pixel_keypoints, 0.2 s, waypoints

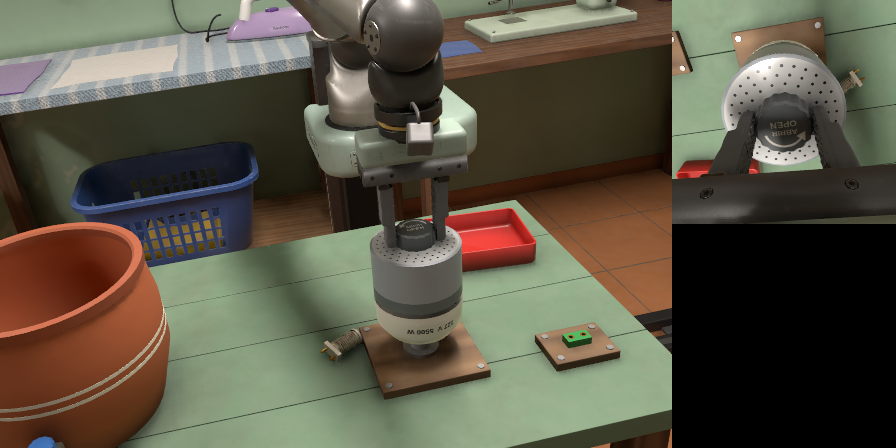R 89 8 761, 10 88 47, -99 15 -6, 45. Camera 551, -10 -88 -47

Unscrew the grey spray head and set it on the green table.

R571356498595501498556510498
